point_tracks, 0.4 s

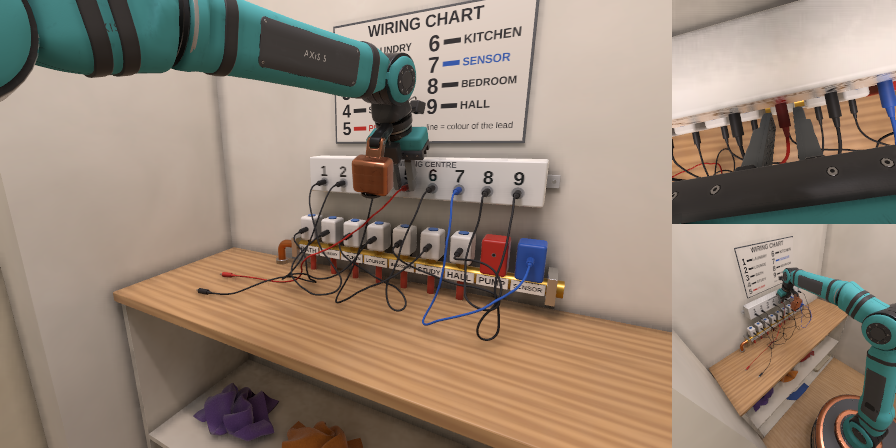R 146 -86 775, 26 75 60, 86 11 -50, 22. Camera 366, -2 -97 -25
0: (394.7, 131.5, 0.702)
1: (394.6, 182.1, 0.785)
2: (413.3, 183.1, 0.764)

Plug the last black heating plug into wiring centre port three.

0: (390.4, 121.9, 0.688)
1: (390.4, 174.2, 0.772)
2: (409.4, 175.0, 0.752)
